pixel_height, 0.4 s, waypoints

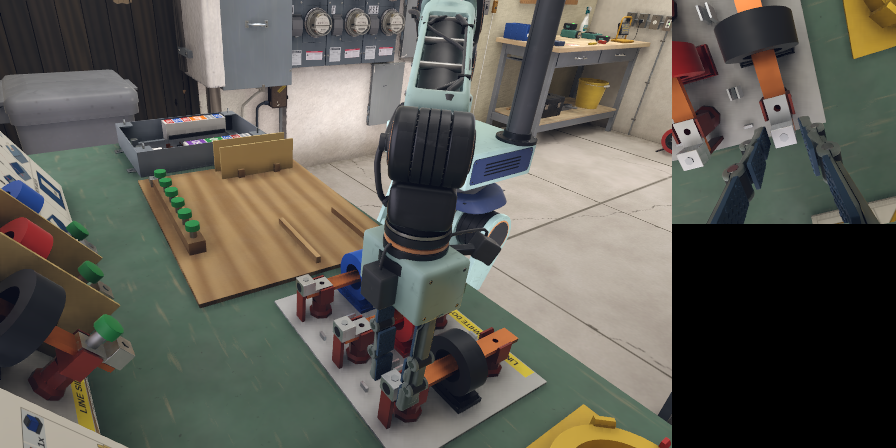R 90 410 379, 0 100 0, 53 0 -85, 38. Base. Camera 491, 3 48 87, 100 -5 0

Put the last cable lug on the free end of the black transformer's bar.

R394328146500503500500 B500500500
